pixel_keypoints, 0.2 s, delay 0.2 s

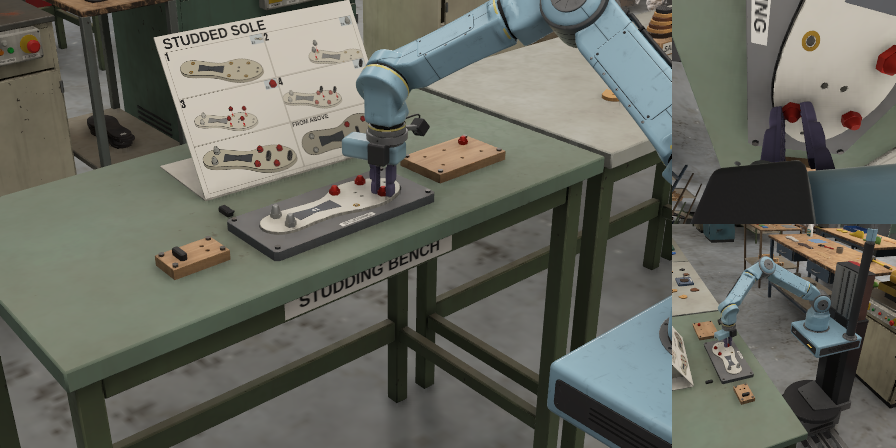R 88 -62 1645, 3 89 46, -88 -20 44, 16. Base. Camera 1608, -3 -89 -45

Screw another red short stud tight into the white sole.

R549348500554447501545443498 B500500500
